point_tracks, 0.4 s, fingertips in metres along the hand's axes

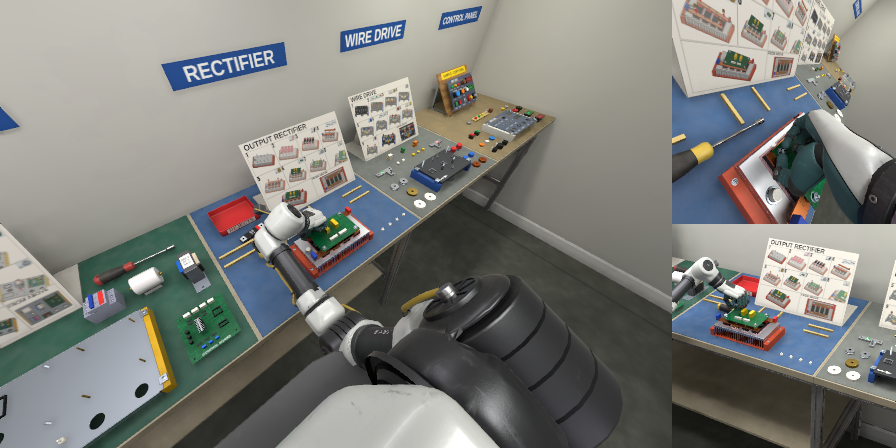R -84 30 803, 4 61 79, 44 -72 53, 2, tips 17 32 106, 19 56 108, 6 44 74, -10 40 66, -22 39 60. Base. Head -39 48. Camera 698, 0 -67 -75
0: (304.7, 208.2, 0.708)
1: (308.1, 234.5, 0.797)
2: (311.4, 229.5, 0.809)
3 thumb: (0.017, 0.032, 0.106)
4 index: (0.019, 0.056, 0.108)
5 middle: (0.006, 0.044, 0.074)
6 ring: (-0.010, 0.040, 0.066)
7 little: (-0.022, 0.039, 0.060)
base: (0.000, 0.000, 0.000)
head: (-0.685, 0.838)

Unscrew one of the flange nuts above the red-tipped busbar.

0: (305.2, 208.5, 0.709)
1: (308.7, 234.5, 0.799)
2: (310.4, 229.6, 0.811)
3 thumb: (0.019, 0.047, 0.100)
4 index: (0.020, 0.045, 0.101)
5 middle: (0.006, 0.044, 0.069)
6 ring: (-0.010, 0.040, 0.061)
7 little: (-0.020, 0.039, 0.056)
